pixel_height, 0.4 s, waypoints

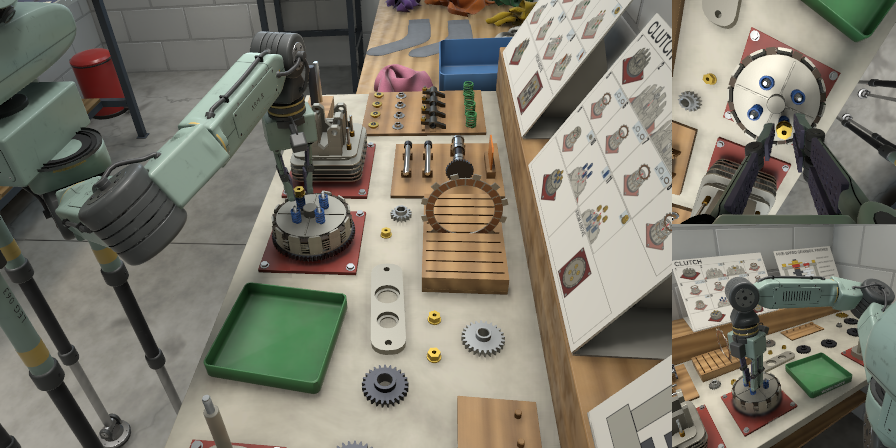R -121 573 866, 0 100 0, -96 0 -28, 23. Base. Camera 691, -6 61 79, 100 9 0

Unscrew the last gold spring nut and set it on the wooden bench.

R297184118500608500500 B500500500
